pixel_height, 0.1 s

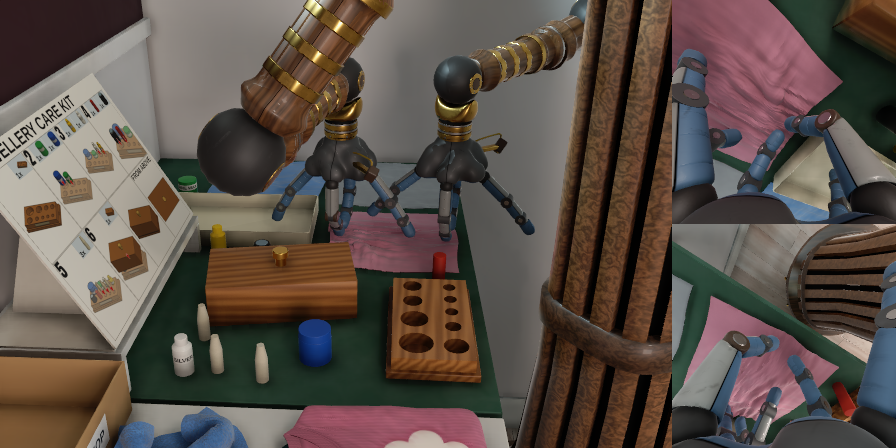R 206 618 1244, 0 100 0, -29 0 -96, 25, tips 0 -23 179, 146 0 157, 0 21 179, -146 0 157. L 5 618 1259, 0 100 0, -29 0 -96, 7, tips 0 15 176, 131 0 170, 0 -12 173, -128 0 170. Base. Camera 652, 0 44 90, 100 1 0

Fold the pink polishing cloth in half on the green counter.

R447227032500499500531t500483500i500500500m500519500r500500500 L340225032500499500563t500530503i513500490m500465506r485500490 B500500500
